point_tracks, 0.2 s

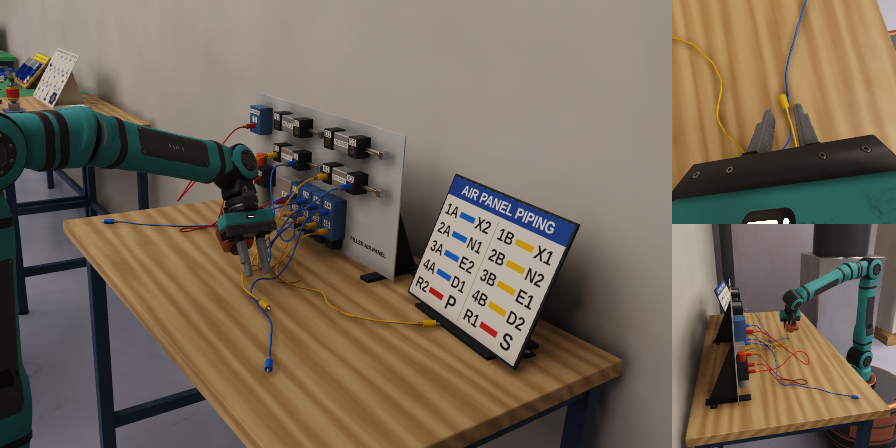R -162 93 1379, 24 96 -17, -85 13 -51, 28. Base. Camera 617, 5 -95 -32
0: (243.4, 212.8, 1.399)
1: (266.6, 266.4, 1.391)
2: (245.6, 270.1, 1.367)
base: (0.000, 0.000, 0.000)

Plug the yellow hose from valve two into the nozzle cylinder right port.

0: (246.7, 216.9, 1.393)
1: (269.6, 270.7, 1.385)
2: (250.5, 274.3, 1.362)
